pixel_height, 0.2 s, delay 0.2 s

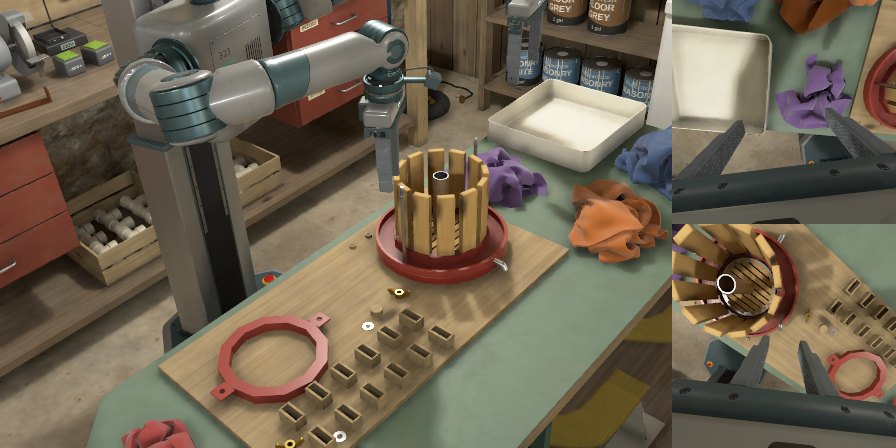R 38 725 1155, 1 100 0, -27 0 -96, 46. L 369 710 1563, 0 100 0, -51 0 -86, 128. Base. Camera 967, -5 58 81, 100 9 0

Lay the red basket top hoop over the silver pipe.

R343219203500514500500 L523066257 B500500500
